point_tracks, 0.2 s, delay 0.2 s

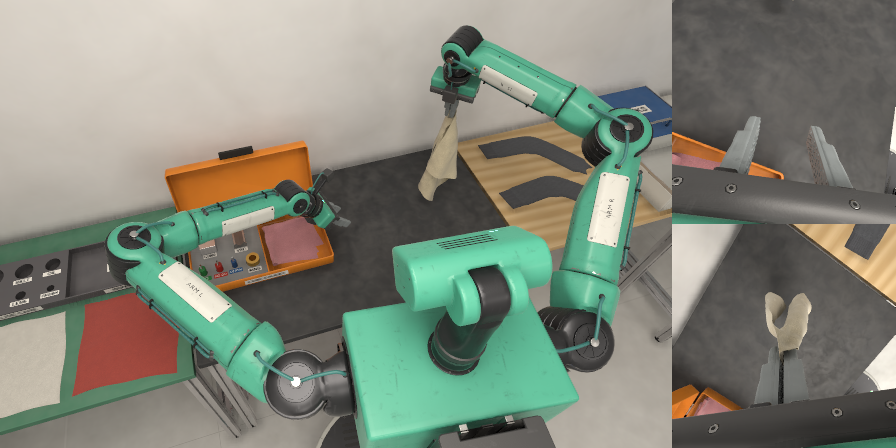R 303 -299 1159, 11 45 89, 88 37 -29, 2. L 13 -22 1224, 59 20 79, 49 69 -53, 46. Base. Camera 1142, 0 -61 -79
0: (455.6, 76.3, 1.053)
1: (445.4, 109.0, 1.162)
2: (453.3, 111.4, 1.156)
10: (312.9, 205.3, 1.129)
11: (345.6, 223.3, 1.206)
12: (334.0, 207.1, 1.242)
base: (0.000, 0.000, 0.000)

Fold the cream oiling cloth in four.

0: (455.5, 76.3, 1.053)
1: (445.6, 109.1, 1.162)
2: (453.0, 111.3, 1.156)
10: (312.8, 205.3, 1.129)
11: (345.6, 223.3, 1.206)
12: (333.9, 207.1, 1.242)
